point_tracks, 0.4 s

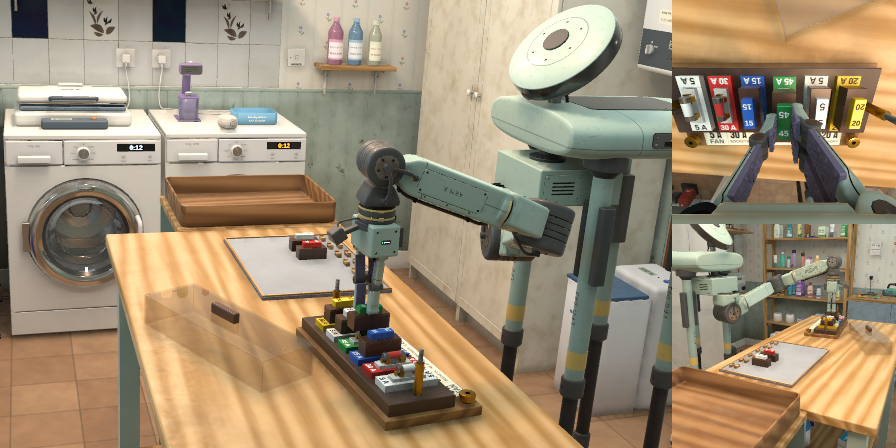R 58 134 1598, -6 96 28, -40 -28 87, 15. Base. Camera 708, 6 -96 -28
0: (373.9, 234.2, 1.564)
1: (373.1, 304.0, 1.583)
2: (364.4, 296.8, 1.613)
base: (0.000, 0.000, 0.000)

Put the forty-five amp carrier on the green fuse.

0: (373.4, 241.0, 1.569)
1: (371.8, 309.7, 1.591)
2: (364.7, 303.8, 1.615)
